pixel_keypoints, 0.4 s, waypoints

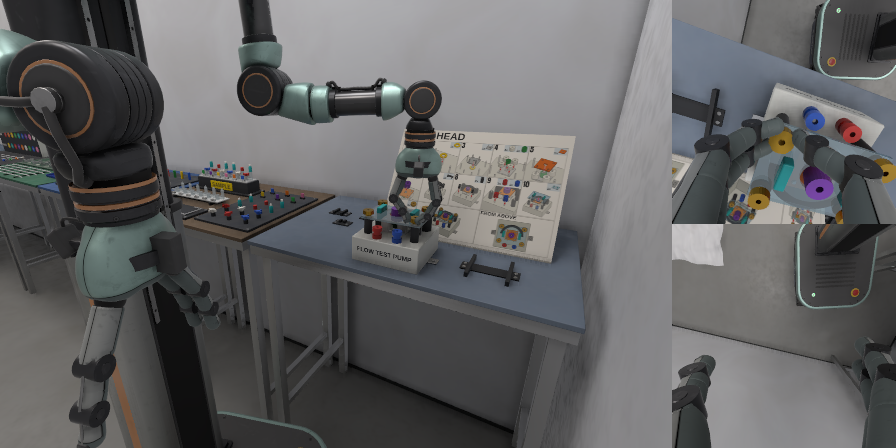R -168 130 336, 1 93 35, 23 -35 91, 126, tips 0 -75 146, 12 74 147, -12 74 147. L 168 -16 755, 2 94 35, -97 -8 24, 11, tips 0 15 145, 12 -8 144, -12 -17 147. Base. Camera 374, -2 -94 -35

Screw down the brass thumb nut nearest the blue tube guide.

R296529503258800503367634502 L581403503573486504581487502t500473485i500512495m500526488 B500500500
